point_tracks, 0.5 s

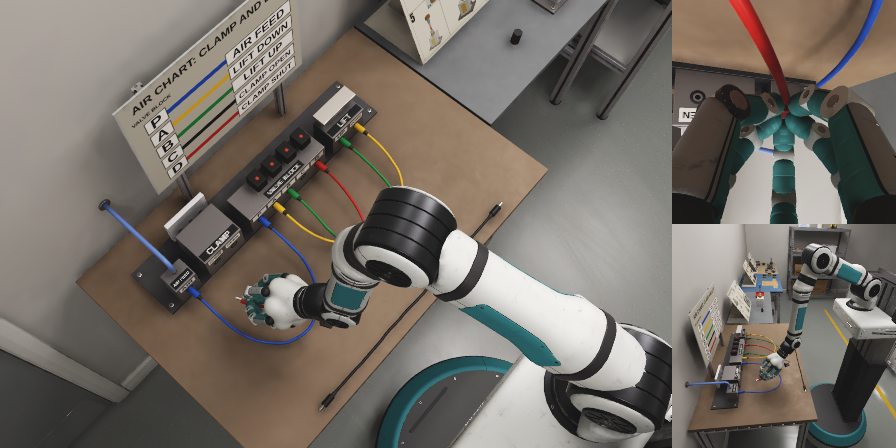R -162 154 1374, -70 7 71, -70 14 -70, 6, tips 0 -13 146, 15 -2 146, 6 7 144, -7 9 145, -9 -3 144. Base. Camera 2264, 0 -38 -93
0: (292.9, 301.1, 1.288)
1: (258.6, 298.9, 1.383)
2: (248.3, 301.7, 1.365)
3: (0.000, -0.013, 0.146)
4: (0.015, -0.002, 0.146)
5: (0.006, 0.007, 0.144)
6: (-0.007, 0.009, 0.145)
7: (-0.009, -0.003, 0.144)
base: (0.000, 0.000, 0.000)

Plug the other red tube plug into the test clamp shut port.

0: (269.5, 291.5, 1.306)
1: (245.2, 280.6, 1.410)
2: (236.4, 280.2, 1.399)
3: (0.000, -0.005, 0.142)
4: (0.003, -0.001, 0.140)
5: (0.001, 0.001, 0.139)
6: (-0.002, 0.003, 0.140)
7: (-0.002, 0.000, 0.140)
